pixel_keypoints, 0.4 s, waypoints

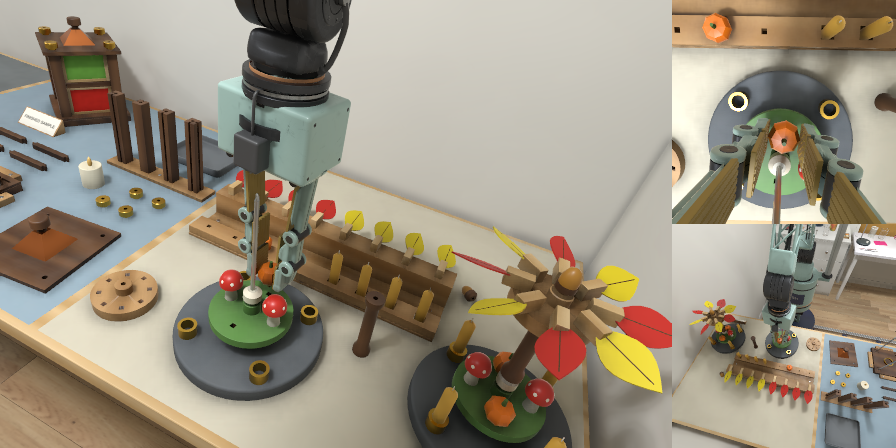R -88 55 591, -15 80 58, 84 41 -35, 32. Camera 512, 15 -80 -58

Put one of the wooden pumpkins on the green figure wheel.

R440467521422565516446586523
